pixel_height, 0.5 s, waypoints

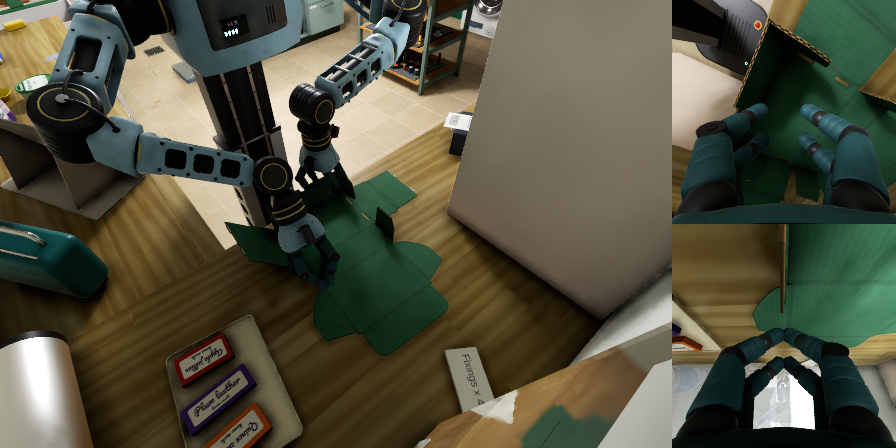R -64 574 352, 33 82 -46, 81 0 58, 0, tips 19 -6 130, 19 6 131, -19 6 131, -19 -6 131. L -67 565 592, 0 100 0, 90 0 -45, 33, tips 19 25 131, 19 -25 131, -19 -24 131, -19 25 131. Base. Camera 656, -5 76 65, 100 6 0

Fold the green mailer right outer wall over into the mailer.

R322285053500500500500t500502499i500495498m500496498r500504498 L328215019500466500501t500500499i500500500m500500500r500500500 B500500500
